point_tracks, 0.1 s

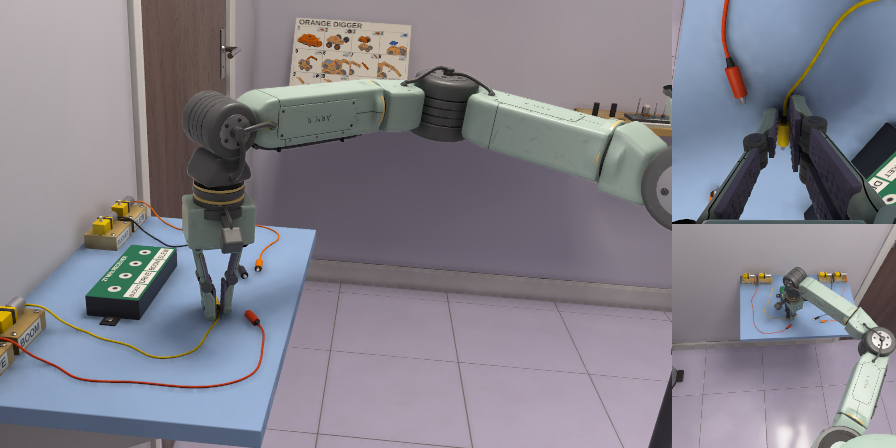R -159 103 908, -8 91 42, -93 8 -36, 10. Camera 459, 6 -93 -37
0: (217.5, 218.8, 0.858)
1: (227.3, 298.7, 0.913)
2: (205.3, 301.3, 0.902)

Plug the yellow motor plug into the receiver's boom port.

0: (217.8, 220.4, 0.859)
1: (224.8, 300.3, 0.913)
2: (209.8, 302.2, 0.905)
